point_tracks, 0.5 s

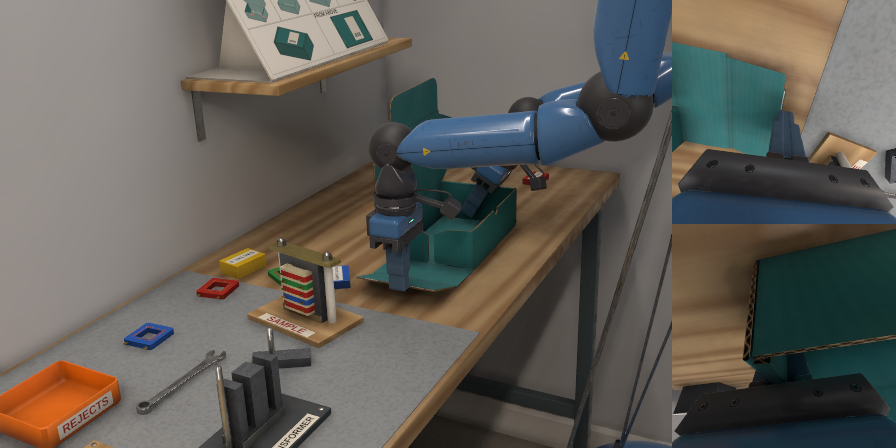R 273 -33 1624, -38 74 56, -49 35 -80, 13. L 101 92 1294, 6 93 36, -49 34 -80, 0. Base. Camera 595, -7 -93 -36
0: (499.8, 159.8, 1.557)
1: (473.5, 203.7, 1.637)
2: (467.6, 209.2, 1.610)
10: (395.1, 210.5, 1.251)
11: (395.2, 283.0, 1.286)
12: (400.6, 278.1, 1.302)
base: (0.000, 0.000, 0.000)

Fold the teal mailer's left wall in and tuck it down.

0: (499.7, 163.7, 1.560)
1: (472.4, 208.5, 1.635)
2: (468.9, 211.8, 1.619)
10: (397.2, 194.6, 1.255)
11: (404.9, 260.1, 1.312)
12: (409.8, 253.1, 1.326)
